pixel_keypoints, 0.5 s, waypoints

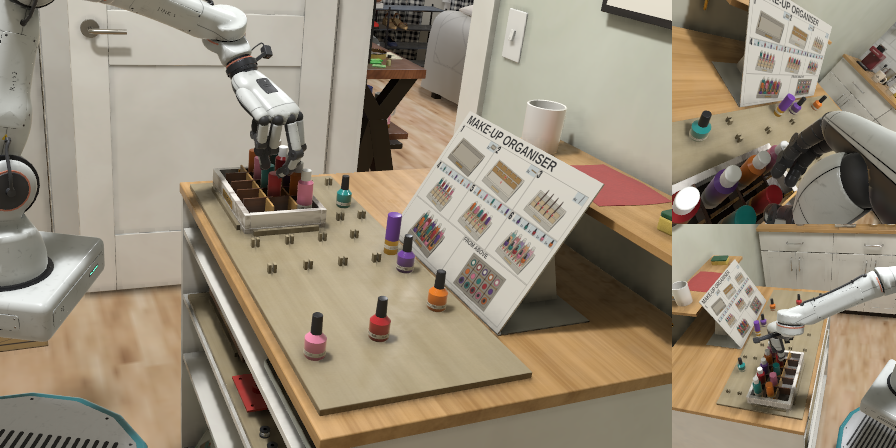R -126 -125 1600, -7 92 40, 78 30 -55, 32, tips 21 40 177, 34 93 178, 9 94 178, -14 59 82, -31 58 74. Camera 668, 8 -91 -40

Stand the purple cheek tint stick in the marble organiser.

R479312467466393471485404465t500499500i500501500m500500500r500498511l501498506
